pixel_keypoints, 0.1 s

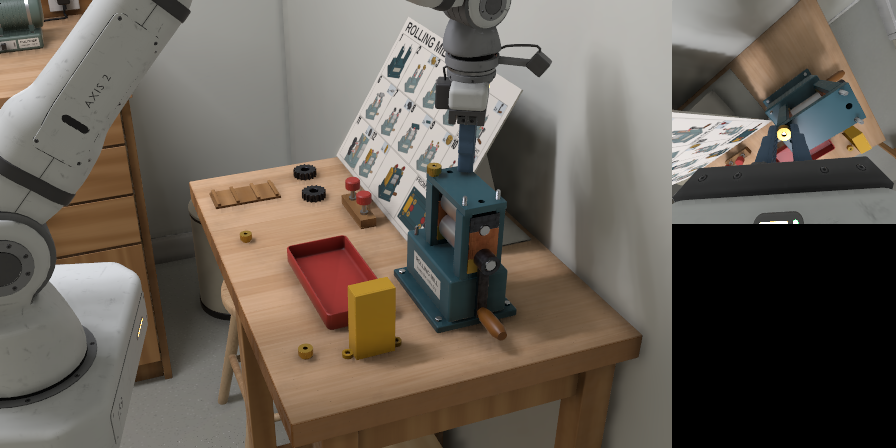R 181 -90 1156, 3 87 49, -21 49 -85, 18. Base. Camera 1551, -3 -87 -49

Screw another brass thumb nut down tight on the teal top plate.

R633278500632397492624404509 B500500500
